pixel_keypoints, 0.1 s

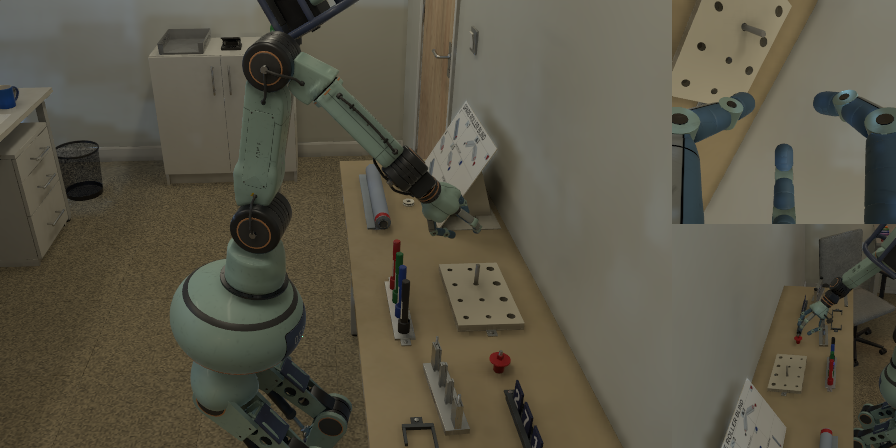R 298 1 1552, 61 46 64, 75 -60 -28, 56, tips 0 -36 147, 31 18 147, -31 18 147. Base. Camera 1793, -1 -87 -49

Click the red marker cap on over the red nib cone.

R602462497619517493645479496t500499500i500500500m500500500 B500500500
